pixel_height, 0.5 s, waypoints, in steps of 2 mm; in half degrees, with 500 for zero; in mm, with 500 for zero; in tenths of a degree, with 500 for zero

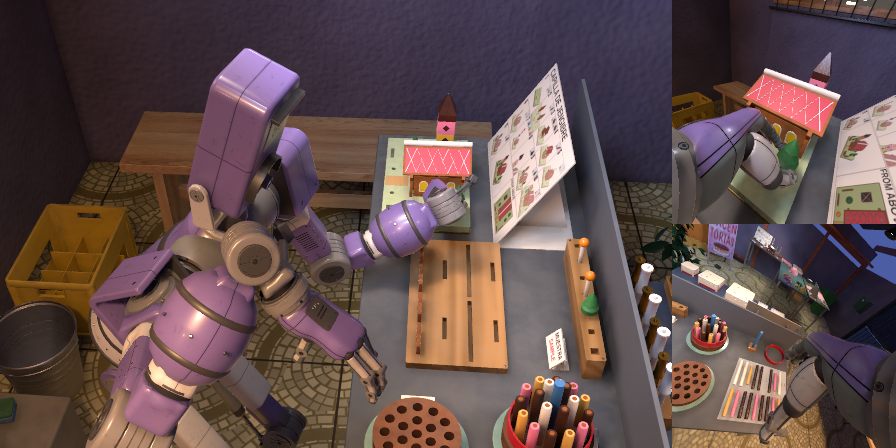R -25 887 701, 0 100 0, 92 0 -39, 96, tips 15 -12 123, 21 106 124, 4 106 125, -13 107 122. L 255 1305 1547, 55 71 44, 63 0 -78, 17, tips 15 -25 125, 15 -69 125, 7 -44 66, -10 -41 59. Base. Camera 2171, -2 66 75, 100 3 0

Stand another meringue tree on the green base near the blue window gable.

R337367642 L454201429504500495485t500493499i501507499m500500500r500500501 B500500500
